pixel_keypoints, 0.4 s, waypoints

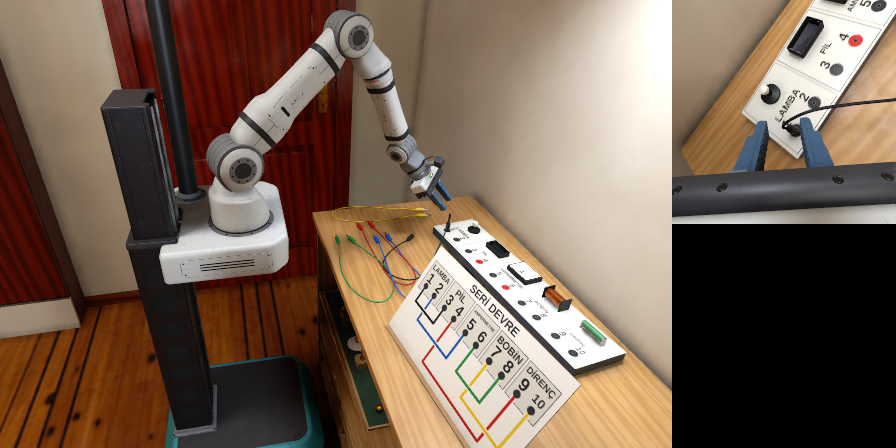R 333 -67 1408, 64 68 35, -47 71 -52, 32. Base. Camera 817, 2 -85 -53

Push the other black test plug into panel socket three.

R581419480601457491589473501 B500500500
